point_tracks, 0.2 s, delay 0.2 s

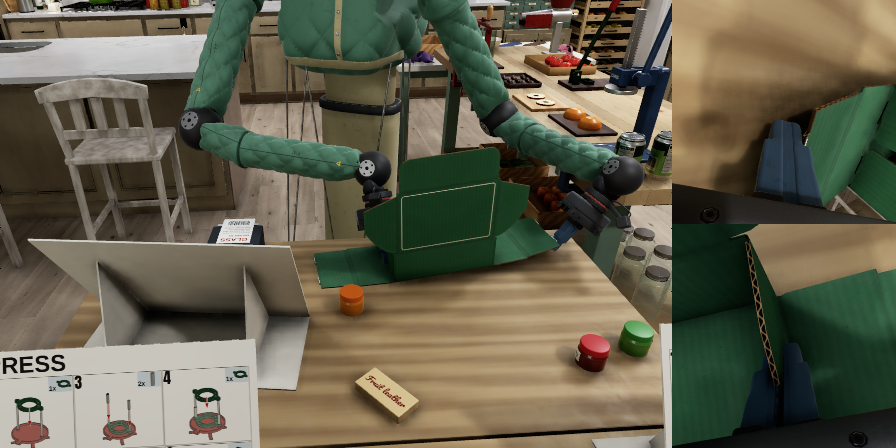R 120 78 1162, 17 98 -4, -98 17 -8, 3. L 515 48 1190, -59 75 31, -79 -46 -40, 0. Base. Camera 1449, -2 -87 -49
0: (378.0, 205.8, 1.167)
1: (392.0, 256.0, 1.163)
2: (382.4, 257.7, 1.161)
10: (590.9, 204.8, 1.153)
11: (550.4, 241.4, 1.186)
12: (555.6, 245.1, 1.194)
base: (0.000, 0.000, 0.000)

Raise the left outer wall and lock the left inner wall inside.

0: (382.5, 206.2, 1.170)
1: (393.3, 257.0, 1.165)
2: (384.8, 258.1, 1.163)
10: (577.5, 182.2, 1.144)
11: (533.8, 216.2, 1.171)
12: (538.5, 220.9, 1.179)
